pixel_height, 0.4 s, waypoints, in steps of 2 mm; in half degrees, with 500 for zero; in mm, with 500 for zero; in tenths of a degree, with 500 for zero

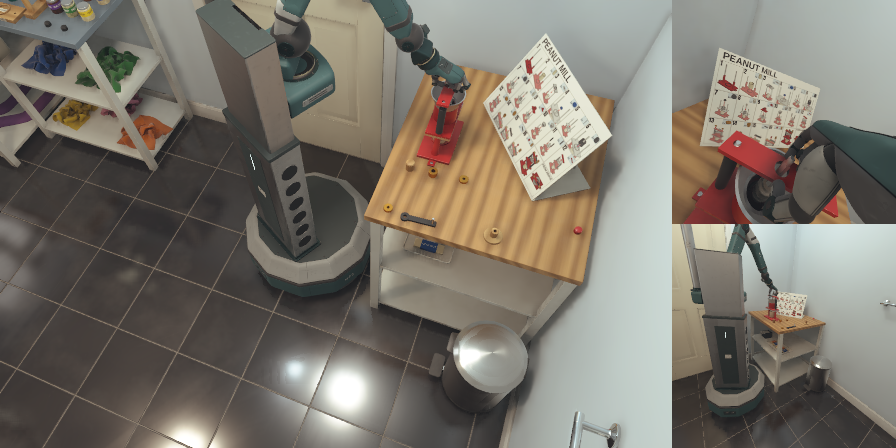R 274 1131 1121, 12 98 19, 89 -2 -45, 19, tips 16 23 107, 17 69 108, 6 45 63. Base. Camera 2125, -5 86 51, 100 6 0

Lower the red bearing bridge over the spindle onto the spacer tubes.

R448092490499499501485t500510496i502488495m500500501 B500500500
